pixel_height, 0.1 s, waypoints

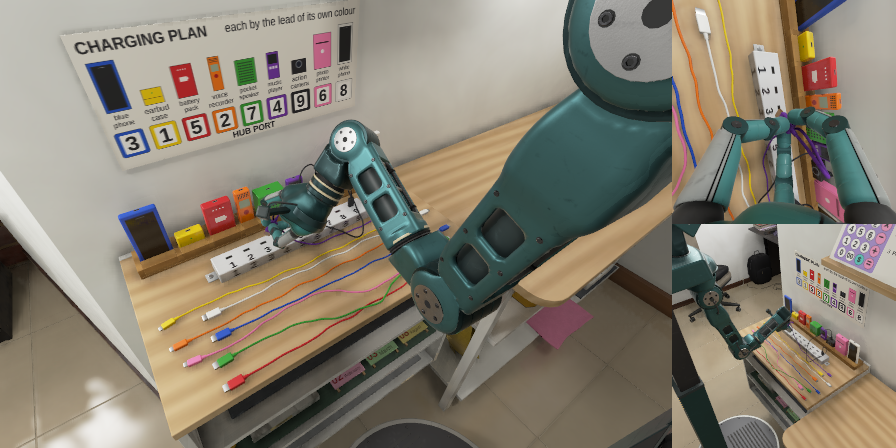R -118 470 513, -63 70 34, 9 -36 93, 4, tips 0 -2 144, 12 7 151, -13 8 151. Base. Camera 592, 1 67 74, 100 -1 0

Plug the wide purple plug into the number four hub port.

R279225108521492484511t500508495i469483475m530483477 B500500500
